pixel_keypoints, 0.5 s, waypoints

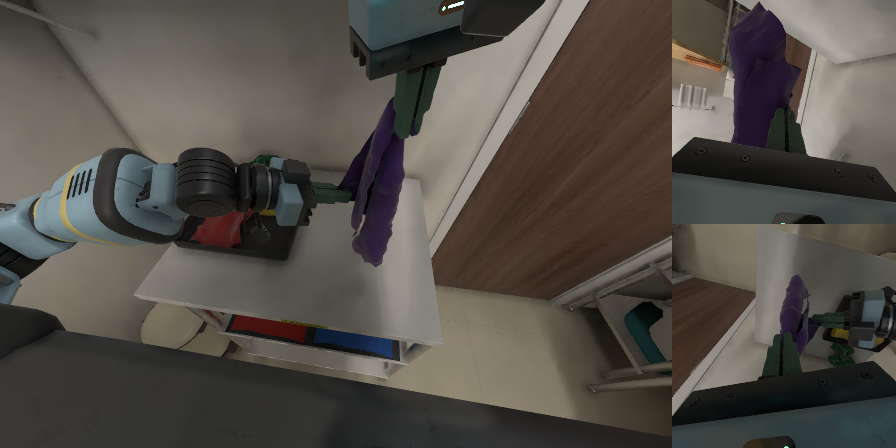R 80 -112 249, 11 45 88, -95 31 -4, 2. L 12 -52 398, 88 0 48, -33 -73 60, 2. Base. Head 8 50. Camera 518, 0 -65 -76

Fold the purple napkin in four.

R610159575583364543571374536 L421412449488440479492455468 B500500500
